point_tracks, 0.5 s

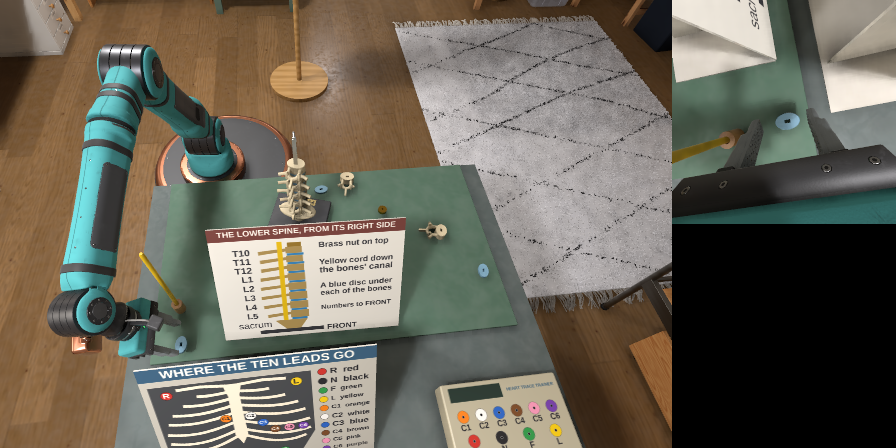R -366 255 907, 40 43 81, 14 84 -52, 57. Base. Camera 989, 4 -53 -84
0: (128.6, 324.4, 0.810)
1: (173.3, 319.9, 0.927)
2: (170.8, 353.9, 0.887)
base: (0.000, 0.000, 0.000)

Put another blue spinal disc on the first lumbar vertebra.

0: (132.7, 326.1, 0.823)
1: (176.2, 321.8, 0.940)
2: (173.7, 355.4, 0.899)
